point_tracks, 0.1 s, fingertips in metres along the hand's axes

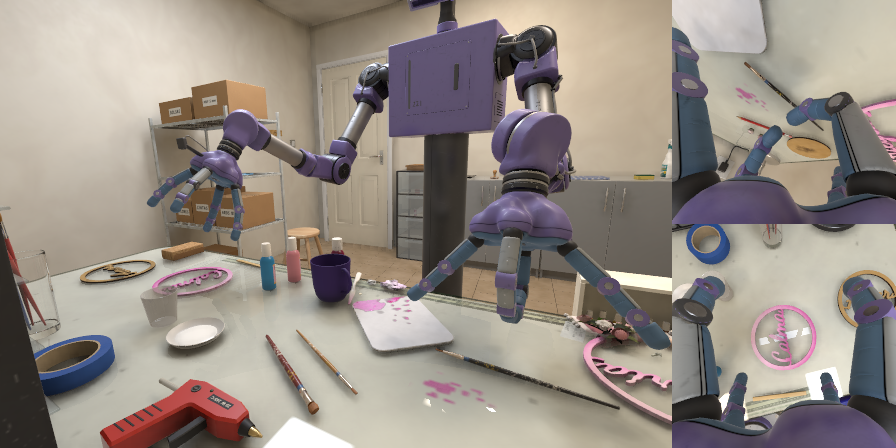R -351 -16 816, -37 90 -22, -8 21 97, 195, tips 0 -110 178, 110 0 179, 0 110 179, -110 0 179. L 238 134 451, -20 97 -17, 56 25 79, 16, tips 0 19 163, 140 0 163, 0 -17 162, -145 0 159. Camera 301, -4 -98 -21
0: (215.5, 174.6, 0.843)
1: (176.6, 205.2, 0.711)
2: (206.8, 225.4, 0.921)
3 thumb: (0.000, -0.110, 0.178)
4 index: (0.110, 0.000, 0.179)
5 middle: (0.000, 0.110, 0.179)
6 ring: (-0.110, 0.000, 0.179)
10: (518.2, 235.5, 0.471)
11: (510.7, 320.9, 0.465)
12: (506.9, 320.5, 0.436)
13 thumb: (0.000, 0.019, 0.163)
14 index: (0.140, 0.000, 0.163)
15 middle: (0.000, -0.017, 0.162)
16 ring: (-0.145, 0.000, 0.159)

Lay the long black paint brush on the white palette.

0: (215.4, 174.6, 0.843)
1: (176.6, 205.2, 0.711)
2: (206.8, 225.4, 0.921)
10: (517.8, 259.1, 0.452)
11: (510.5, 345.4, 0.459)
12: (506.4, 350.1, 0.428)
14 index: (0.146, 0.000, 0.158)
15 middle: (0.000, -0.019, 0.163)
16 ring: (-0.146, 0.000, 0.158)
